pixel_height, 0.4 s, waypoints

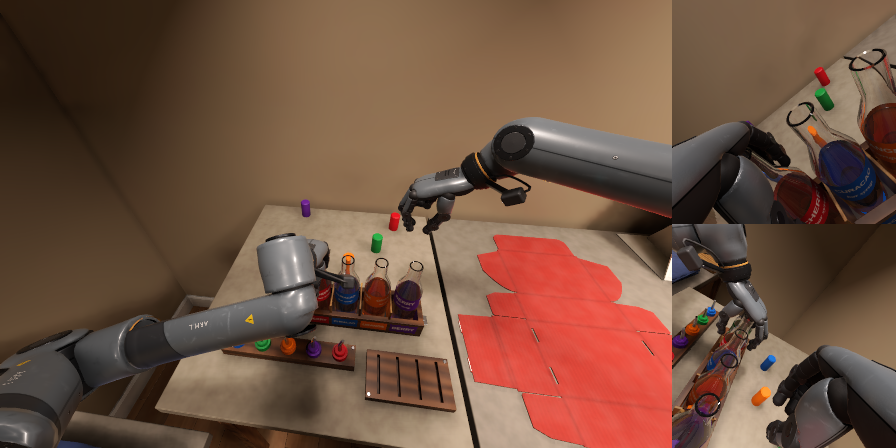R 173 356 403, -6 100 1, -92 -6 38, 16, tips 17 31 124, 25 64 125, 6 63 125, -13 40 67. L -40 467 355, 1 100 7, -12 7 -99, 61, tips 16 -8 123, 27 -85 125, 6 -85 125, -13 -41 59. Base. Head 8 41. Camera 599, 0 66 75, 100 0 0

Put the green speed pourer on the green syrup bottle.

R419224243500500500512t500492500i501507500m500508500r500500500 L317274141500500500504t500502500i500498500m500498500r500501508 E501500
